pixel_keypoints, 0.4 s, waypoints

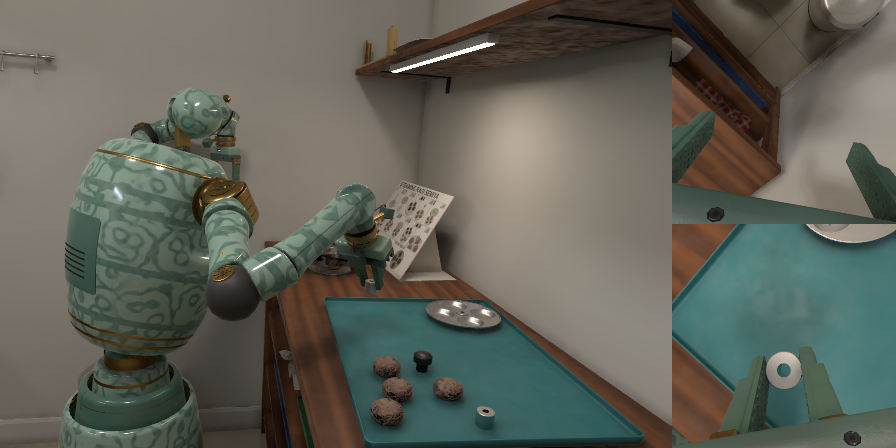R 78 125 1076, 20 79 58, 85 16 -51, 26. L -376 -141 1665, -6 98 19, -72 -18 67, 110. Base. Camera 450, 6 -98 -19

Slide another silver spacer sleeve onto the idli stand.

R516488628512543619528546632 L389383500 B500500500
